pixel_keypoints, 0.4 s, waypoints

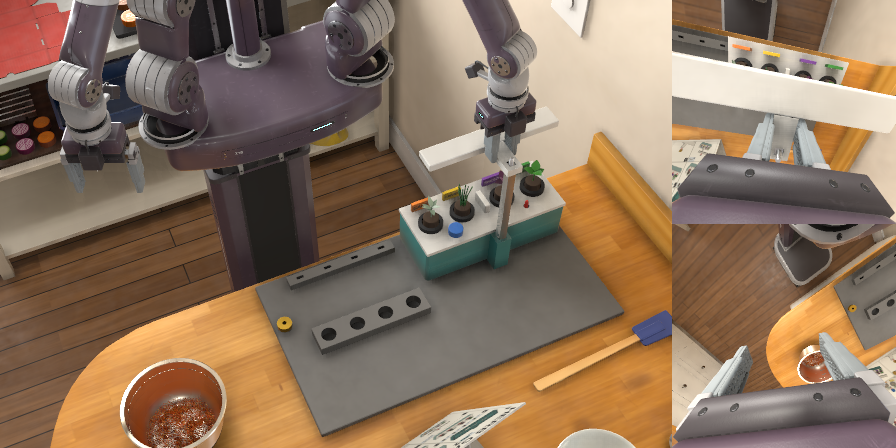R -389 -71 1570, 4 64 77, 100 0 -6, 94. L 301 -135 1667, 6 64 77, 92 -34 21, 29. Base. Camera 1519, -5 -63 -77

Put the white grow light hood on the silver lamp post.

R256363500241437500306437500 L667320504666389502657394505
